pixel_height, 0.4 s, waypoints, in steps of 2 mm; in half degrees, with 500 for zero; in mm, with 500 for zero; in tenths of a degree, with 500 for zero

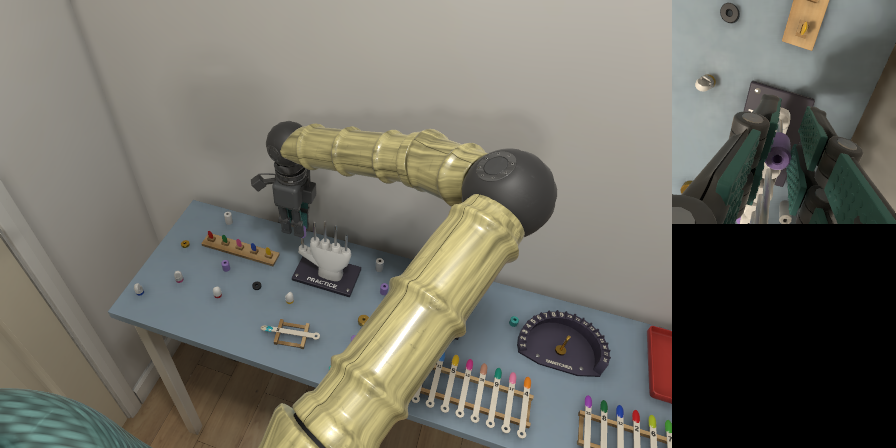R -89 885 810, 0 100 1, 33 -1 94, 17. Base. Camera 1824, 0 74 68, 100 0 0

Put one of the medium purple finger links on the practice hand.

R295231456500500500495
